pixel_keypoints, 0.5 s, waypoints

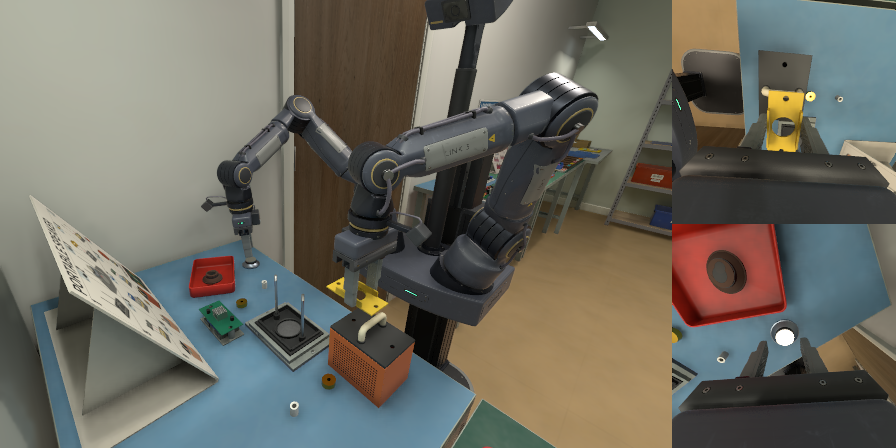R -255 72 914, 5 91 42, -22 -40 89, 46. L 45 120 554, -6 92 40, -71 24 -66, 46. Base. Camera 499, 6 -92 -40

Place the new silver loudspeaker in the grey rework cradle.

R407493516414557516415540515 L531508500513610503535590497 B500500500
